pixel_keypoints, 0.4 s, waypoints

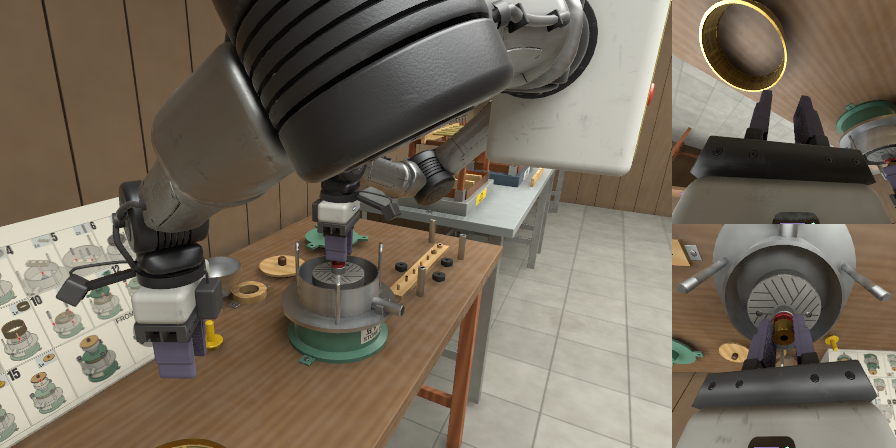R 6 50 831, -1 94 34, -31 32 -90, 24. L -175 152 509, 0 94 33, 1 -33 94, 30. Base. Camera 505, 1 -94 -34

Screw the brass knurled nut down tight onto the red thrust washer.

R502446500506538479496540520 L335553499355676499340715499
